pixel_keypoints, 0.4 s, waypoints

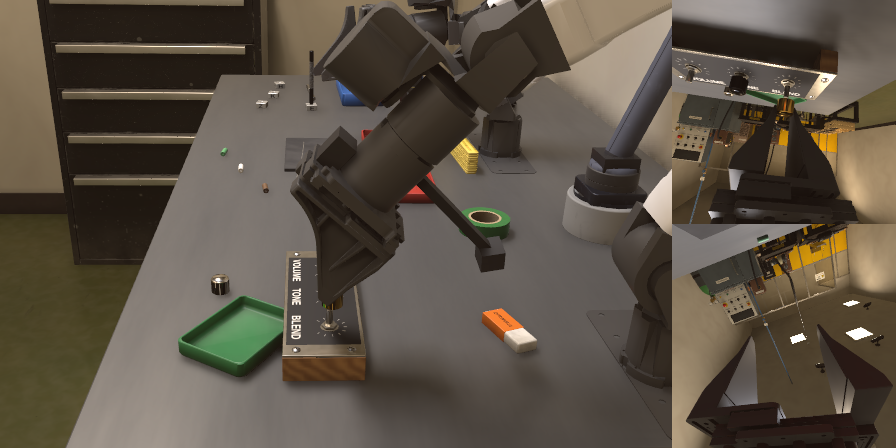R -17 -235 1162, -98 16 -14, 18 29 -94, 75. L -4 56 662, -67 66 34, -5 42 -91, 18. Camera 393, 2 -91 -41

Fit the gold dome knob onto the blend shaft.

L590462503495609509496586496
